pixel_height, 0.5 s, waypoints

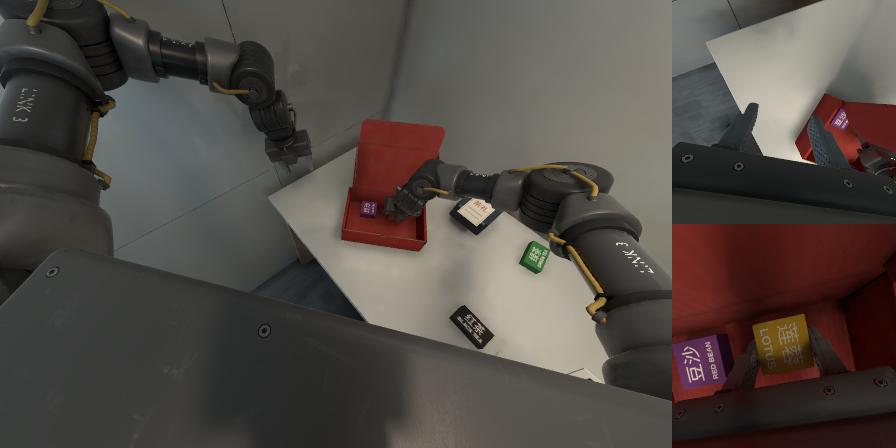R 219 679 453, 7 92 39, 99 0 -17, 55. L -110 491 488, 14 97 18, 98 -16 11, 60. Base. Camera 705, 0 86 51, 100 0 0

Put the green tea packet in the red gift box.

R396211032501500500512 L298167214 B500500500
